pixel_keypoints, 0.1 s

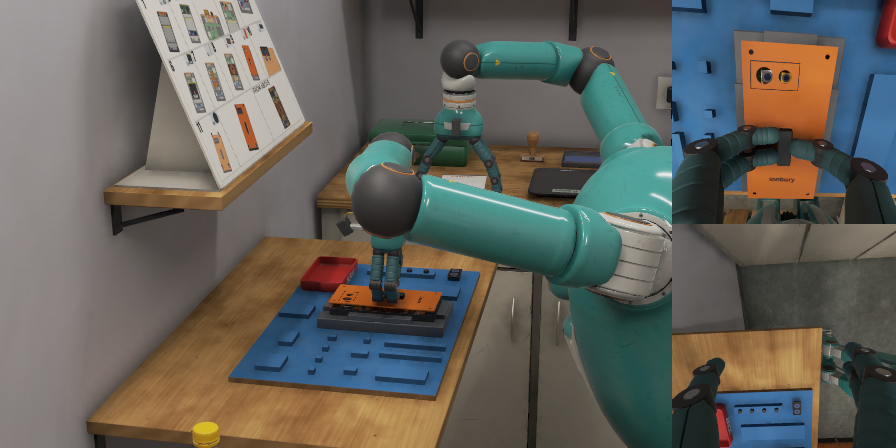R 229 -76 2102, 2 95 31, 97 6 -24, 126, tips 0 -75 146, 12 74 147, -12 74 147. L 85 117 1778, 1 94 33, 24 -32 92, 8, tips 0 14 129, 12 -12 131, -12 -12 130. Base. Camera 1602, -2 -95 -30

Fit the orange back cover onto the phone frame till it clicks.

Rt500500500i500500500m500500500 L553505501554607499551614503t500483489i500515491m500515492 B500500500
